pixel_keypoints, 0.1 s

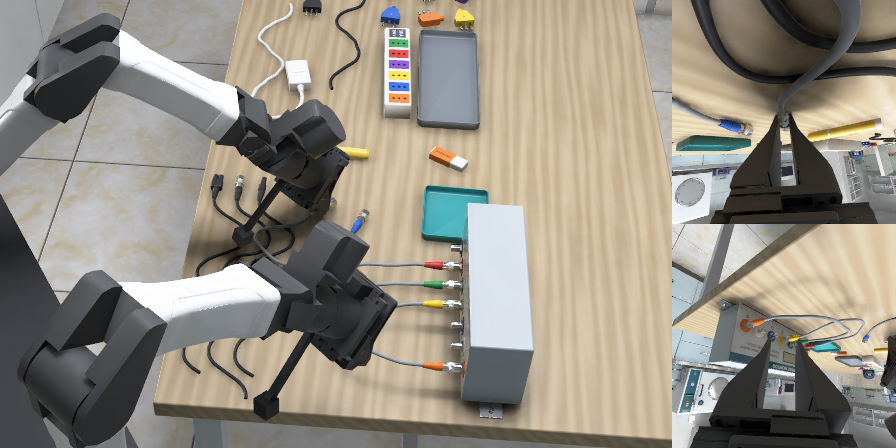R 24 161 1379, 49 21 85, -67 -53 52, 26. L -24 -25 1703, 46 19 87, -70 -53 49, 10. Camera 1210, 2 -70 -71

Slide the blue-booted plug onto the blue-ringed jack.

R469674500531708500506675500 L445449501479470500487481503
